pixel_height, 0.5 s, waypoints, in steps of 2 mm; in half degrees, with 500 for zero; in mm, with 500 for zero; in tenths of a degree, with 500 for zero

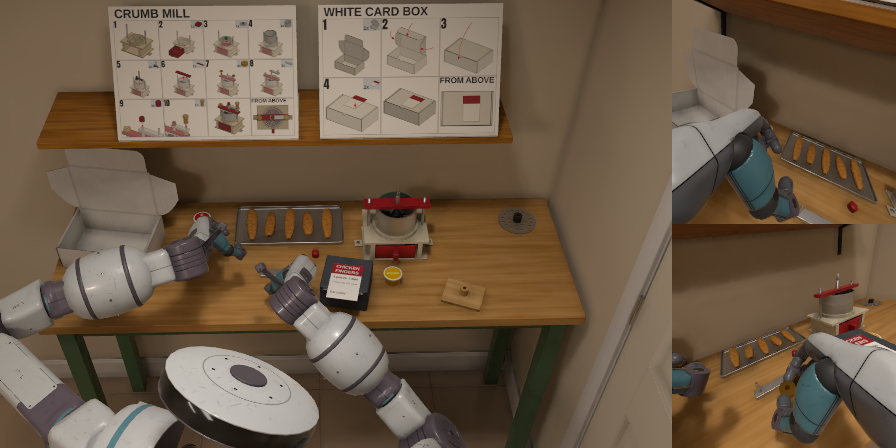R -132 1409 1274, -49 75 45, 64 -3 76, 10, tips 25 35 133, 27 78 135, 9 54 81. L -245 1329 1325, 58 70 41, 59 -1 -81, 26, tips 24 -26 134, 25 -91 136, 9 -54 92. Base. Camera 2303, 0 69 72, 100 -1 0

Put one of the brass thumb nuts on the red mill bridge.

R319249477500500500490t500503499i501496498m500501499 L233241487500500500499t500500500i500500500m500500500 B500500500
